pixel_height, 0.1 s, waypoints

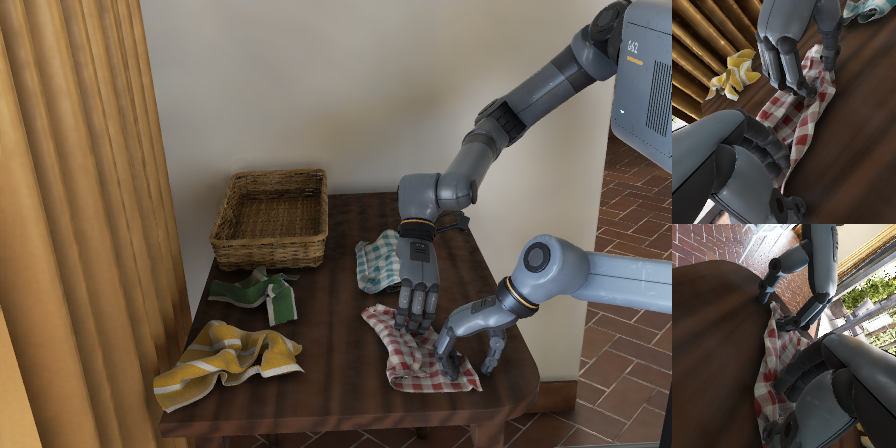R 111 623 1009, -21 98 -6, 3 -5 -100, 31, tips 17 23 123, 26 70 124, 6 71 124, -15 71 121. L 185 631 883, 0 100 0, 97 0 -24, 31, tips 17 -24 123, 26 -70 125, 6 -71 124, -15 -71 121. Base. Camera 648, -2 40 92, 100 4 0

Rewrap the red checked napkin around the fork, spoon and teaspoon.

R414318025501499500498t500502500i500499500m500498500r500498500 L470363017501500500497t500498500i500502500m500502500r500503500 B500500500
